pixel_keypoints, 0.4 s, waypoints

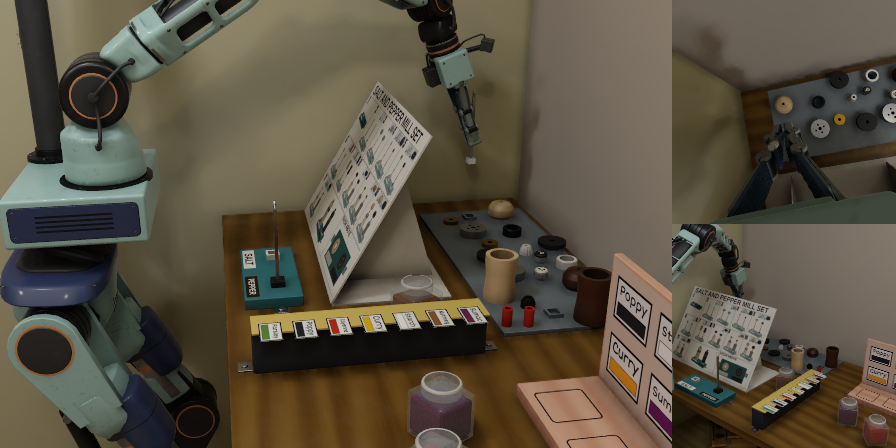R 274 -180 1589, 35 85 40, 20 35 -92, 4. Base. Camera 599, -1 -93 -36

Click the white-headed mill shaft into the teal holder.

R592189437605276444611278448
